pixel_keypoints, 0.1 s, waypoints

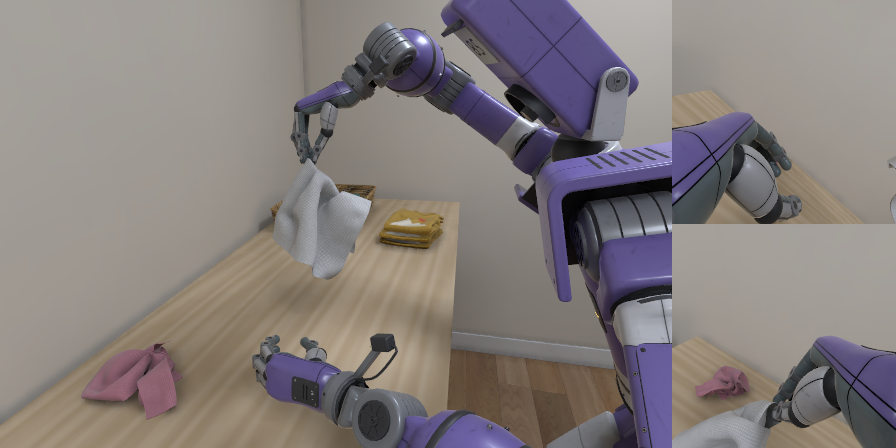R -47 -120 788, -17 96 20, -97 -21 16, 0, tips 14 41 125, 19 54 126, 4 50 126, -12 47 122. L -70 184 684, -15 -14 98, 99 0 15, 30, tips 15 -24 124, 21 -69 125, 4 -70 125, -12 -70 122. Base. Camera 1333, -3 -95 -30

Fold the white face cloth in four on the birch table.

R483294501479400500465396501t504525489i500484493m501493496r500501500 L458734500470677500437678501t500500500i500500500m500500500r500500500 B500499500
